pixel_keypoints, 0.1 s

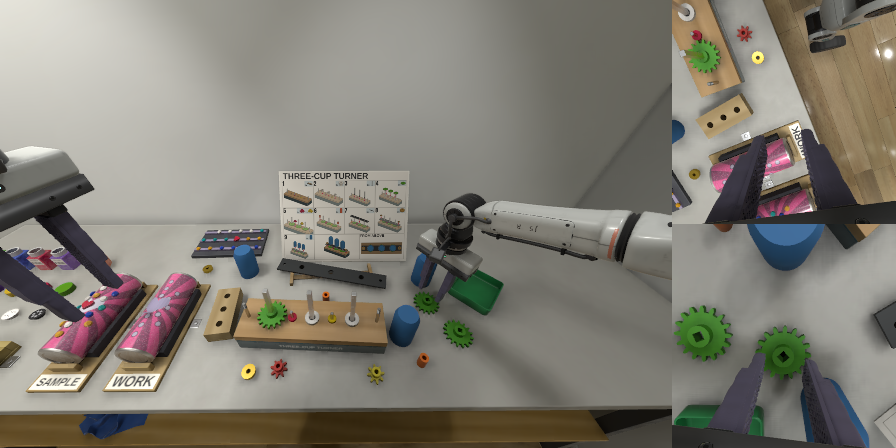R 257 179 605, 0 79 61, -60 -49 63, 40. L -312 89 284, 0 79 62, -24 60 -77, 37. Base. Head 10 38. Camera 573, 0 -79 -61

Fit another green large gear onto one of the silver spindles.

R605557513 L168490501228634500277577500 B500500500 E499500
